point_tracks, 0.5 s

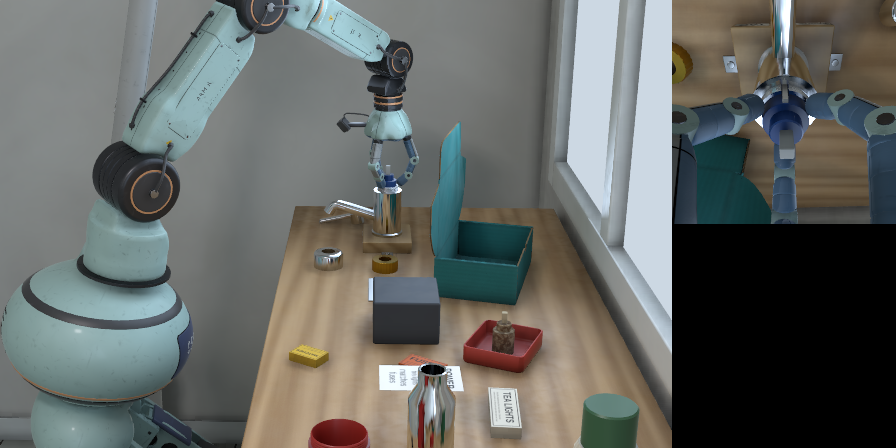R 106 -92 2194, 1 94 33, 54 -29 79, 36, tips 0 -25 145, 23 14 146, -22 13 146. Base. Camera 749, 0 -95 -32
0: (387.1, 121.2, 2.154)
1: (380.0, 181.6, 2.172)
2: (393.5, 174.7, 2.216)
3: (0.000, -0.025, 0.145)
4: (0.023, 0.014, 0.146)
5: (-0.022, 0.013, 0.146)
base: (0.000, 0.000, 0.000)

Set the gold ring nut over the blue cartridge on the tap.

0: (387.1, 118.1, 2.152)
1: (377.2, 180.0, 2.161)
2: (396.2, 170.4, 2.223)
3: (0.000, -0.038, 0.146)
4: (0.033, 0.020, 0.146)
5: (-0.033, 0.019, 0.146)
